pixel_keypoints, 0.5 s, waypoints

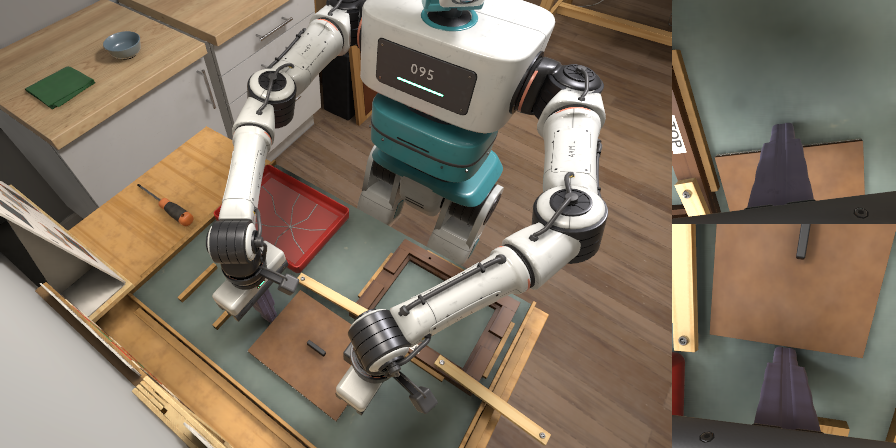R -132 175 836, 7 57 82, -59 68 -43, 0. L 59 285 751, 2 55 84, -59 68 -43, 0. Base. Camera 798, -2 -59 -81

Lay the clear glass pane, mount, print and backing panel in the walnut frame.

R419587508436624506428639503 L539711507530749502536736503 B500500500
